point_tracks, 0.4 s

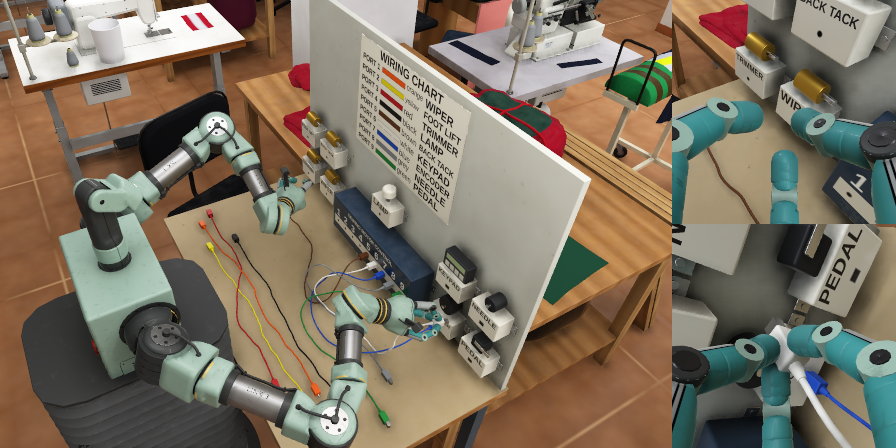R 238 236 1383, 85 22 47, -47 73 50, 9, tips 0 -12 145, 15 3 145, -11 0 142. L -105 -116 1699, 24 -44 86, 80 -41 -43, 24, tips 0 14 146, 20 -12 146, -20 -11 146. Base. Camera 1287, 2 -74 -68
0: (393.3, 312.8, 1.326)
1: (436.3, 316.2, 1.375)
2: (429.7, 323.9, 1.390)
3: (0.000, -0.012, 0.145)
4: (0.015, 0.003, 0.145)
5: (-0.011, 0.000, 0.142)
10: (287.2, 200.4, 1.595)
11: (305.5, 180.8, 1.689)
12: (294.2, 187.3, 1.708)
13: (0.000, 0.014, 0.146)
14: (0.020, -0.012, 0.146)
15: (-0.020, -0.011, 0.146)
base: (0.000, 0.000, 0.000)

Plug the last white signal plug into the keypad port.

0: (391.4, 293.2, 1.312)
1: (426.4, 292.4, 1.388)
2: (422.2, 298.8, 1.395)
3: (0.000, -0.010, 0.144)
4: (-0.009, -0.003, 0.132)
5: (0.009, -0.002, 0.131)
10: (287.1, 200.3, 1.595)
11: (305.5, 180.7, 1.689)
12: (294.1, 187.3, 1.708)
14: (0.020, -0.011, 0.146)
15: (-0.019, -0.011, 0.146)
